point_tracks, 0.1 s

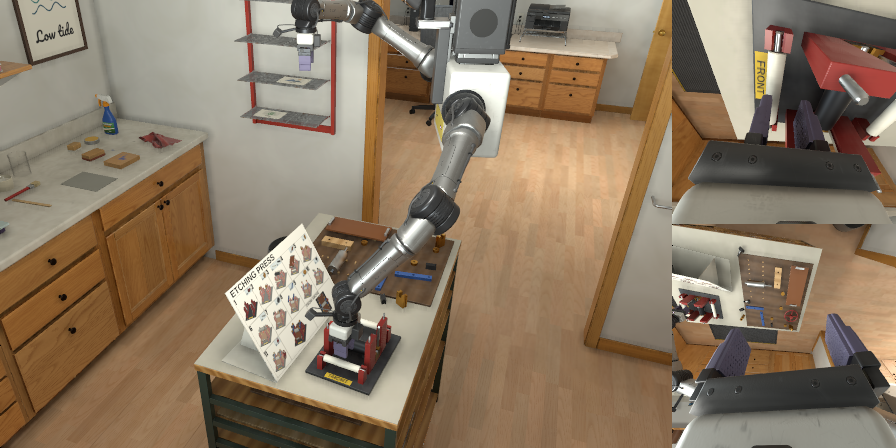R -100 -547 1921, -1 86 50, 5 -50 86, 94. L 23 347 1586, -3 87 50, 46 -43 78, 30. Base. Camera 1195, 1 -86 -50
0: (305.0, 25.2, 1.861)
1: (303.9, 66.4, 1.872)
2: (307.2, 57.8, 1.970)
10: (344.6, 313.1, 1.526)
11: (347.0, 341.5, 1.606)
12: (339.0, 352.2, 1.567)
base: (0.000, 0.000, 0.000)

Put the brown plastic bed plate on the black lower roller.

10: (351.8, 297.7, 1.556)
11: (354.8, 326.3, 1.635)
12: (345.7, 336.0, 1.598)
